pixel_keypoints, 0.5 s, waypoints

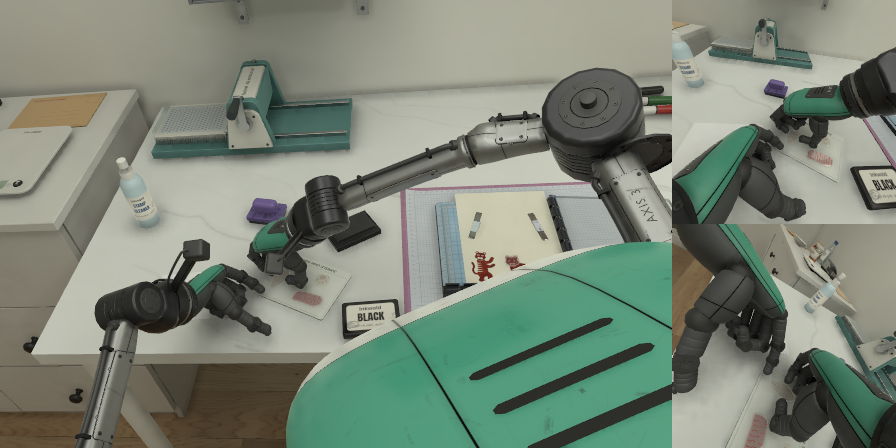R -89 91 890, 10 71 70, -84 -31 44, 12, tips 17 27 106, 17 67 108, 6 43 74, -10 41 66, -22 39 59. L -115 126 822, 73 47 49, 21 53 -82, 53, tips 15 0 124, 15 -93 125, 6 -44 74, -10 -40 66, -21 -39 60. Camera 669, -10 -72 -69

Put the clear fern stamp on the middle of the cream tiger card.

R431504501451585502439577499t501506500i500498500m500500501r500500499l500499500 L357573505426649500423600505t500500500i499499500m500500500r500500500l500500500
